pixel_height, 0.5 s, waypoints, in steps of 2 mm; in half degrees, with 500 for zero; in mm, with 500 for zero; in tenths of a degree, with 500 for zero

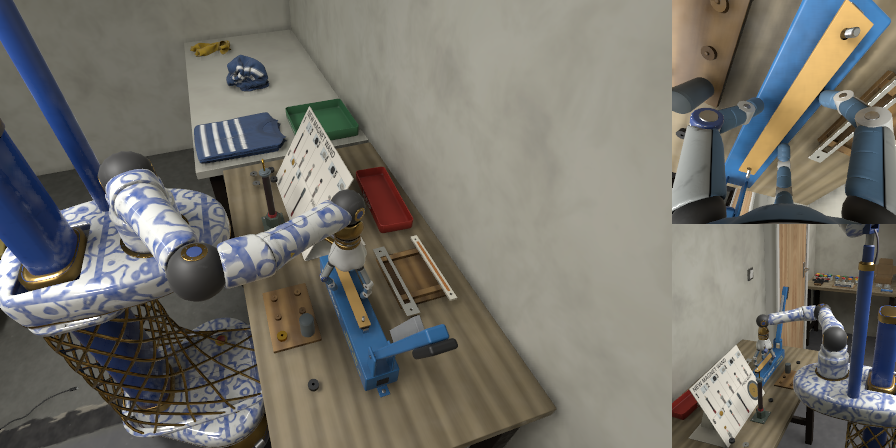R 11 795 617, 0 100 -1, 96 0 29, 76, tips 0 -34 147, 45 26 147, -45 26 146. Base. Camera 1642, -2 69 72, 100 2 0

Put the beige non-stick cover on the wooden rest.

R347281423500500500489t500504501i494496500m505497500 B500500500
